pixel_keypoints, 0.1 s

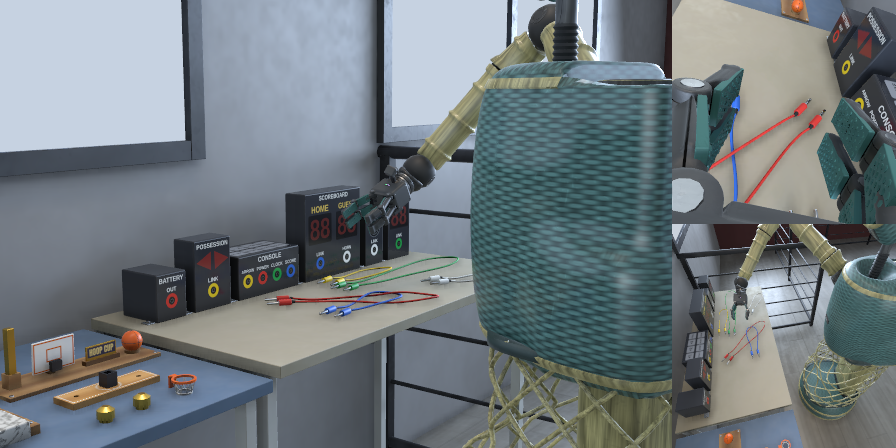R 60 -10 2138, -67 55 -50, -67 -16 73, 70. Base. Camera 515, 0 -99 -15

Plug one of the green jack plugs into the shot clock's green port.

R550467521537515523511507521 B500500500
